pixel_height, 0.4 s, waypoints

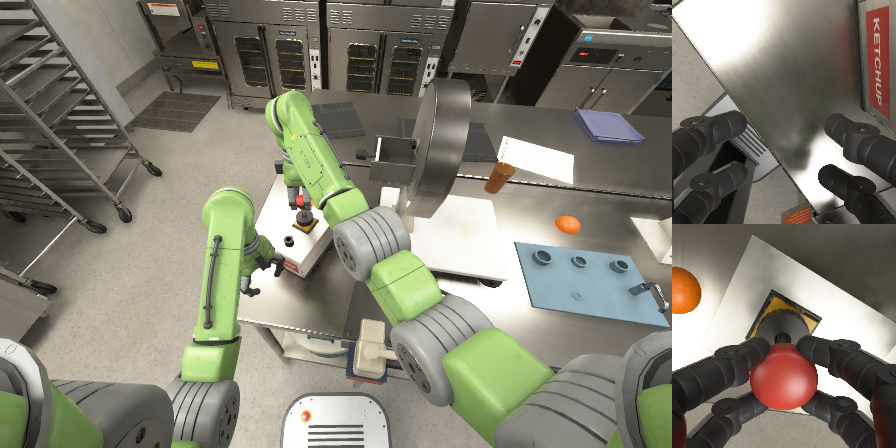R -91 548 495, 0 100 0, 1 0 -100, 15, tips 19 -15 146, 18 15 146, -18 17 145, -18 -17 145. L -183 610 296, 0 100 0, 68 0 74, 45, tips 18 31 147, 18 -30 146, -18 -31 147, -18 31 147. Base. Head 0 53. Camera 771, 0 80 60, 100 0 0

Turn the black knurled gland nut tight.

R302202215500500500485t498518492i505480493m506474486r508523492 L261276161500500500501t501500500i500500500m500500500r500500500 B500500500
